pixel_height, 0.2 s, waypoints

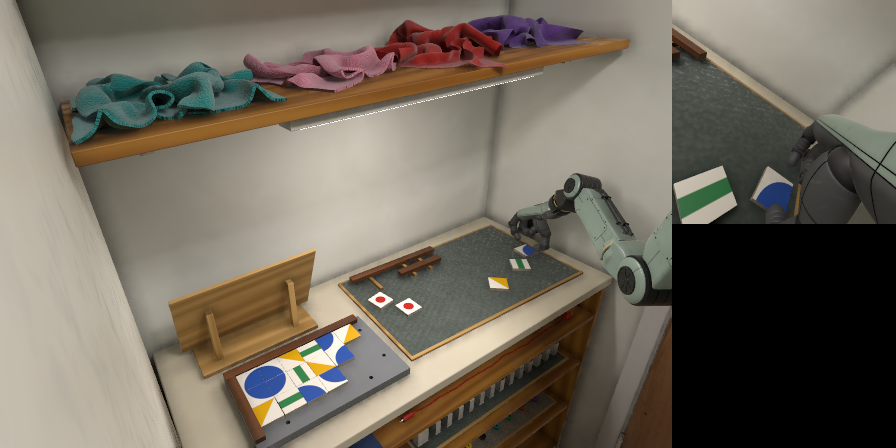R 546 731 1140, 0 100 0, -42 0 91, 34, tips 21 19 134, 21 93 136, 8 52 89, -14 48 79. Camera 769, -3 48 88, 100 6 0

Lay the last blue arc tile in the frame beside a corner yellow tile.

R525248020500500500501t500500500i500500500m500500500r500500500
